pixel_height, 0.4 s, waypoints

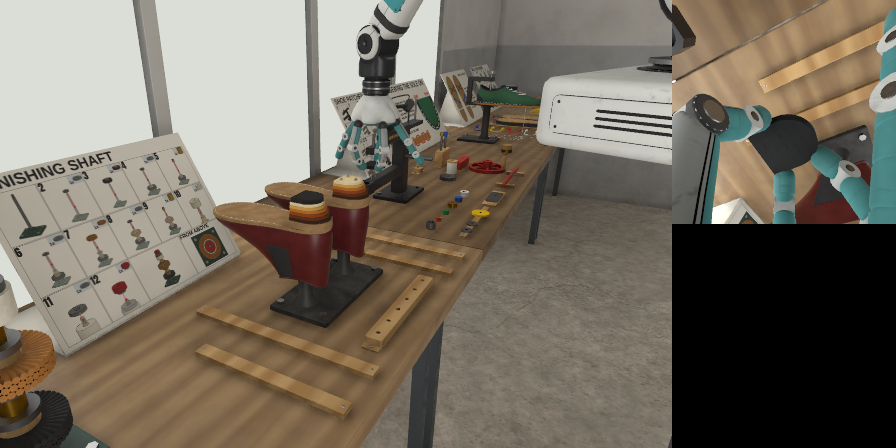R 84 270 1054, -1 100 1, -34 1 -94, 44, tips 0 -29 147, 100 -32 140, 17 24 146, -18 25 146, -94 -31 143. Camera 464, 0 37 93, 100 1 0

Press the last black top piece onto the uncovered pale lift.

R365145243499500500486t500510496i500500500m496493497r504493497l504501502
